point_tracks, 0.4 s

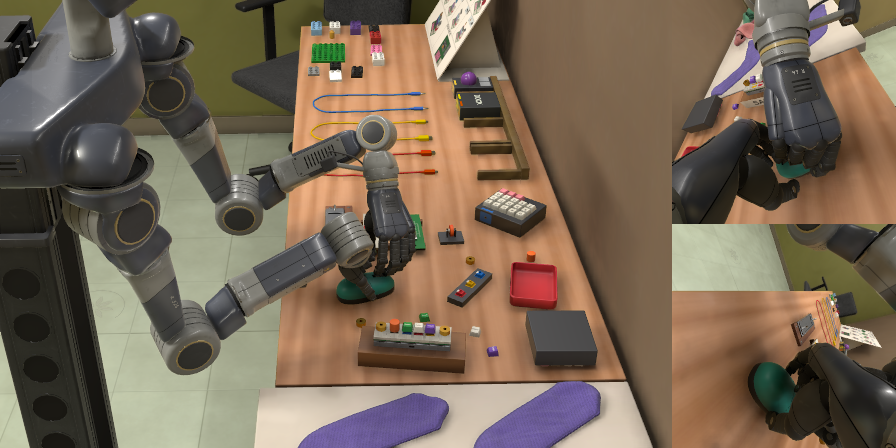R 51 112 1785, 42 66 62, -36 -51 78, 31, tips 15 16 124, 15 79 125, 7 44 70, -10 41 62, -21 40 56. L 73 71 1796, -14 83 55, -36 -55 75, 30, tips 15 -24 124, 21 -69 125, 4 -70 125, -12 -70 122, -27 -72 109. Base. Camera 1062, -2 -85 -53
0: (335.2, 241.3, 1.711)
1: (368.0, 291.4, 1.766)
2: (357.4, 276.2, 1.805)
3: (0.015, 0.016, 0.124)
4: (0.015, 0.079, 0.125)
5: (0.007, 0.044, 0.070)
6: (-0.010, 0.041, 0.062)
7: (-0.021, 0.040, 0.056)
10: (385.5, 207.0, 1.731)
11: (369.5, 253.4, 1.815)
12: (380.1, 269.2, 1.777)
13: (0.015, -0.024, 0.124)
14: (0.021, -0.069, 0.125)
15: (0.004, -0.070, 0.125)
16: (-0.012, -0.070, 0.122)
17: (-0.027, -0.072, 0.109)
base: (0.000, 0.000, 0.000)

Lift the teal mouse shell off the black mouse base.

0: (334.5, 237.4, 1.707)
1: (365.6, 285.3, 1.768)
2: (358.0, 274.6, 1.796)
3: (0.017, 0.046, 0.117)
4: (0.019, 0.048, 0.117)
5: (0.007, 0.044, 0.066)
6: (-0.010, 0.041, 0.059)
7: (-0.021, 0.040, 0.053)
10: (383.9, 215.7, 1.742)
11: (367.6, 260.8, 1.828)
12: (378.4, 277.2, 1.790)
13: (0.015, -0.025, 0.124)
14: (0.020, -0.070, 0.125)
15: (0.005, -0.071, 0.126)
